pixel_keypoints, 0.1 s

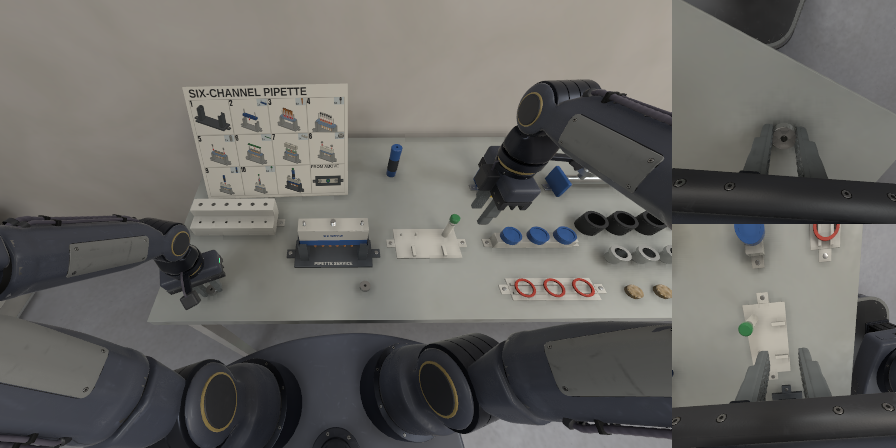R 294 -26 540, 0 57 82, 1 82 -57, 30. L -296 154 636, 0 57 82, -93 31 -21, 22. Base. Head -6 55. Camera 1406, 0 -57 -82

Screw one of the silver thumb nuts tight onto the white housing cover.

R676413500640465500647494500 L349552466365592473381584471 B500500500 E500500
